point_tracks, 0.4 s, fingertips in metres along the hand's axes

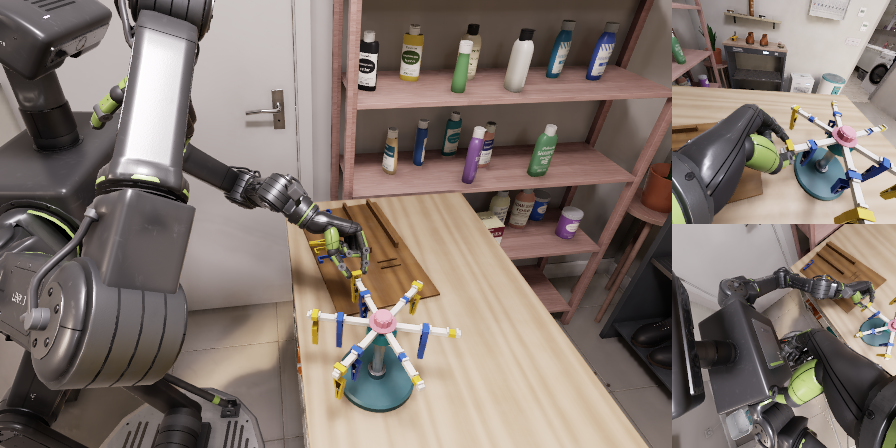R -279 -125 558, -84 45 32, 39 9 91, 49, tips 15 15 124, 21 79 125, 4 79 125, -12 80 122, -27 82 110. L 38 93 858, 29 95 -10, -93 26 -25, 7, tips 15 -32 125, 16 -63 126, 7 -44 66, -10 -42 59, -21 -40 53. Base. Camera 759, 2 -81 -59
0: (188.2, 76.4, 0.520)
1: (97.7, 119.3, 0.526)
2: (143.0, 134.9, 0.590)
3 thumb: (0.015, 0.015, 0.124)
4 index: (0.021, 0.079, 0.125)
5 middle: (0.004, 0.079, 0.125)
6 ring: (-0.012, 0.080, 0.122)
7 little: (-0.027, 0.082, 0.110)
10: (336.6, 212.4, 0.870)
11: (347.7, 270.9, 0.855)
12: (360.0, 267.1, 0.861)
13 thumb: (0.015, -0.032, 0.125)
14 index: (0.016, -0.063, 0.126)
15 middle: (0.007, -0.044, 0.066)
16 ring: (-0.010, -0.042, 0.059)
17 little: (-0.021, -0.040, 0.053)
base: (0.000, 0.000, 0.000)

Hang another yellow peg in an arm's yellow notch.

0: (187.8, 76.3, 0.520)
1: (97.2, 119.3, 0.526)
2: (142.7, 135.0, 0.589)
4 index: (0.021, 0.080, 0.125)
6 ring: (-0.012, 0.079, 0.122)
10: (336.1, 216.7, 0.877)
11: (348.9, 274.3, 0.862)
12: (358.0, 271.4, 0.867)
13 thumb: (0.016, -0.038, 0.123)
14 index: (0.017, -0.057, 0.124)
